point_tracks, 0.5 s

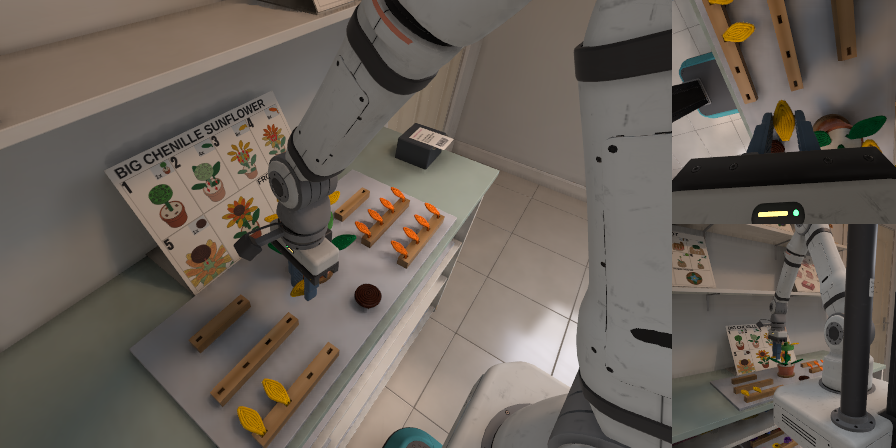R -55 104 588, -6 74 67, -67 -53 52, 27. Base. Camera 644, 2 -70 -71
0: (302.3, 234.0, 0.507)
1: (311.3, 293.5, 0.576)
2: (294.3, 276.3, 0.600)
base: (0.000, 0.000, 0.000)

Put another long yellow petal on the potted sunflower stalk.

0: (305.4, 193.7, 0.518)
1: (314.1, 251.6, 0.594)
2: (302.5, 251.2, 0.595)
